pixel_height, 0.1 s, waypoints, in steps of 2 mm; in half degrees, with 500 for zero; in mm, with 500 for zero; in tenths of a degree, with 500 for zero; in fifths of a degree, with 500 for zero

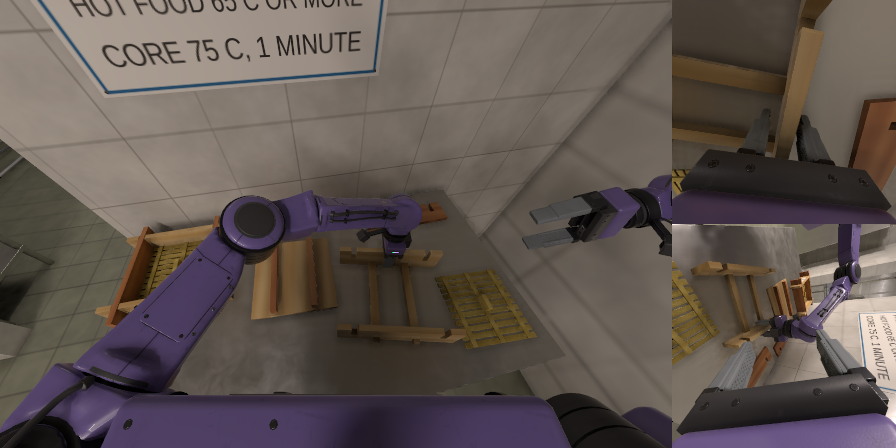R 396 356 265, -90 44 0, -44 -90 -1, 86. L 156 604 346, 1 100 -1, 4 0 100, 38. Base. Head 0 52. Camera 1495, 0 78 62, 100 0 0

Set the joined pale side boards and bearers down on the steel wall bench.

R507232564500499500497 L387253456500500500508 B500500500 E499499
